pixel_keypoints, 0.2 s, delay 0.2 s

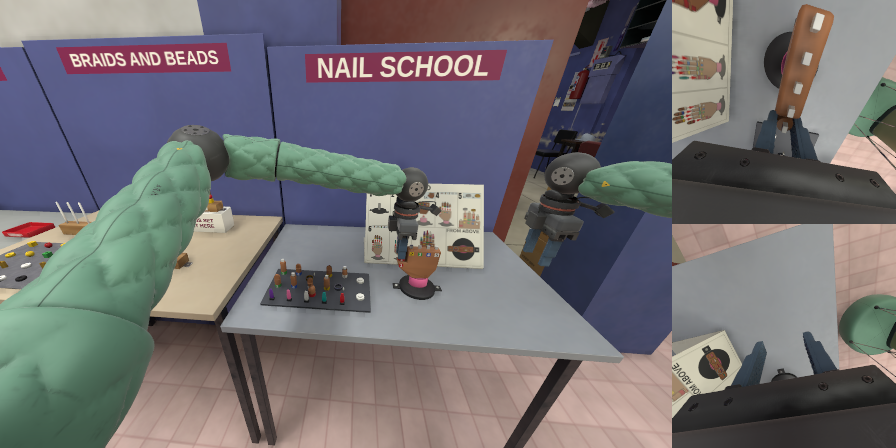R 513 77 615, 0 90 44, -11 44 -89, 53. L 194 85 718, 0 90 43, -8 43 -90, 19. Camera 521, 0 -90 -44

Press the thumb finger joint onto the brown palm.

R716479499689532499707556499 L568485498565547489562533508
